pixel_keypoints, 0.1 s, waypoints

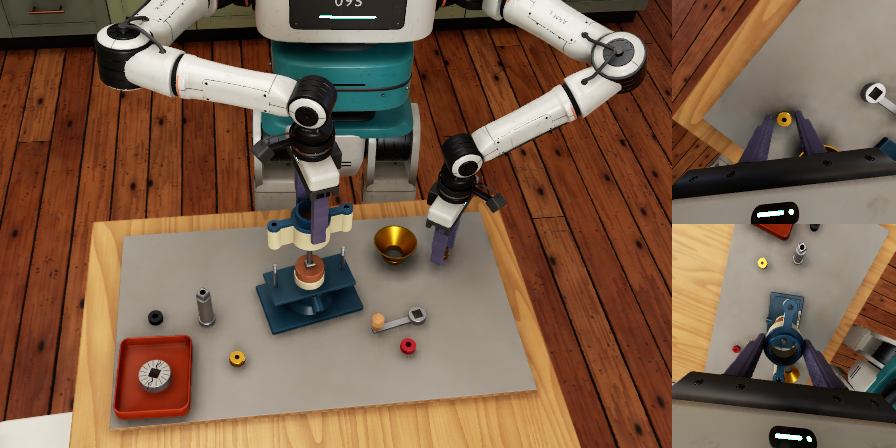R -43 -7 1353, -4 66 75, -34 -71 61, 68. L 213 51 1587, -3 66 75, -49 64 -59, 41. Base. Camera 1254, 3 -66 -75

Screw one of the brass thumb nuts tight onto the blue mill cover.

R474448528481543529467495523 L613479503602545511607535496 B500500501
